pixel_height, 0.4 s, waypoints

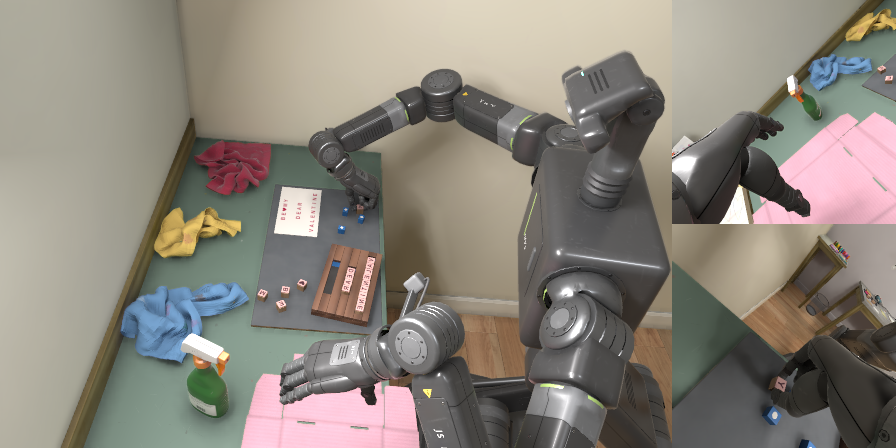R 143 985 1075, 0 100 0, 100 0 8, 5, tips 15 31 124, 16 59 125, 7 43 71, -10 41 64, -21 39 57. L 51 738 412, 0 100 0, 98 0 -22, 96, tips 15 12 123, 21 -106 124, 4 -106 125, -13 -107 122, -28 -104 102. Base. Camera 1014, 6 70 71, 100 -8 0

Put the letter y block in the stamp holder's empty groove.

R360196069500501501495t501513496i502487496m500500495r500500495l500500497 L330388276500500500500 B500501500
